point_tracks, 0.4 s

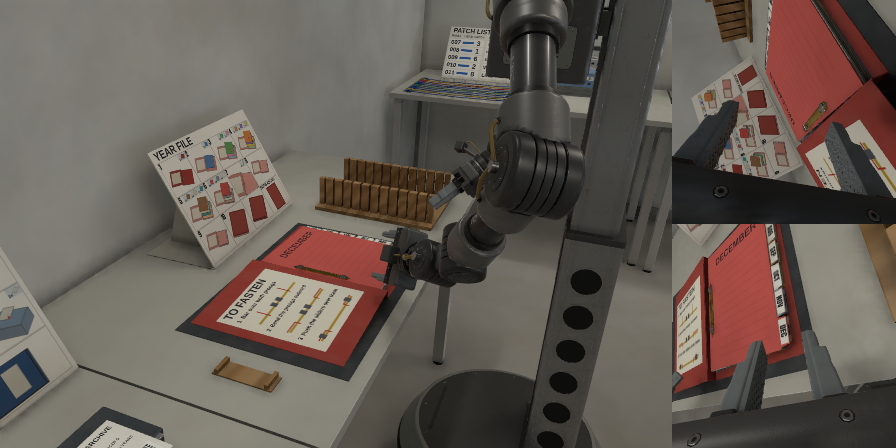R 247 -53 1457, -78 60 18, 32 14 94, 32. L 98 65 1215, -36 -1 93, -26 96 -9, 76. Base. Camera 690, 1 -90 -43
0: (474.9, 171.7, 1.436)
1: (433.2, 199.6, 1.433)
2: (436.6, 203.3, 1.481)
10: (410.8, 258.7, 1.103)
11: (376.7, 277.2, 1.210)
12: (388.5, 232.0, 1.219)
base: (0.000, 0.000, 0.000)

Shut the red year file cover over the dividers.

10: (434.0, 271.1, 1.096)
11: (390.4, 286.4, 1.196)
12: (393.6, 239.1, 1.192)
